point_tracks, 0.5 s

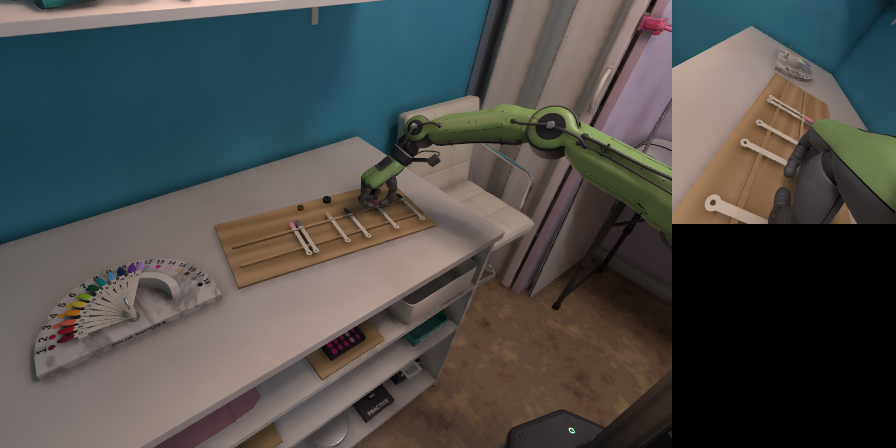R 105 -43 1023, -5 80 60, -94 17 -30, 6, tips 18 32 106, 18 62 108, 7 43 74, -10 40 66. Base. Camera 659, 4 -77 -64
0: (380.1, 166.2, 0.951)
1: (379.1, 205.8, 1.027)
2: (370.1, 207.3, 1.019)
3: (0.018, 0.032, 0.106)
4: (0.018, 0.062, 0.108)
5: (0.007, 0.043, 0.074)
6: (-0.010, 0.040, 0.066)
base: (0.000, 0.000, 0.000)

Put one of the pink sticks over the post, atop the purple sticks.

0: (379.5, 166.7, 0.951)
1: (378.6, 206.2, 1.027)
2: (369.6, 207.7, 1.019)
3: (0.018, 0.031, 0.107)
5: (0.006, 0.043, 0.074)
6: (-0.010, 0.040, 0.065)
base: (-0.018, 0.000, 0.002)
